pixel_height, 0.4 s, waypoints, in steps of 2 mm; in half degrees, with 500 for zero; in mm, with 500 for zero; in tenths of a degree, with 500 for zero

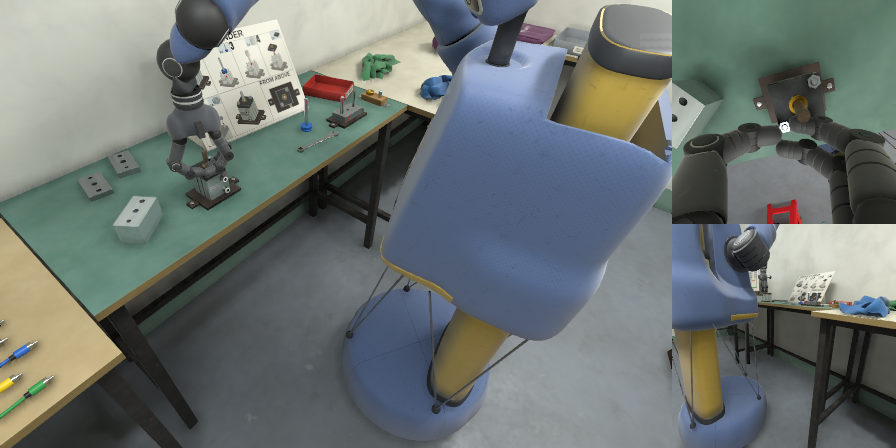R -292 530 715, -1 100 0, 83 1 56, 0, tips 0 -14 159, 15 15 161, -15 1 155. Base. Camera 1420, 3 69 72, 100 -4 0

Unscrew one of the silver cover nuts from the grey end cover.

R206173445500510500505t500497500i500503500m500503500 B500500500
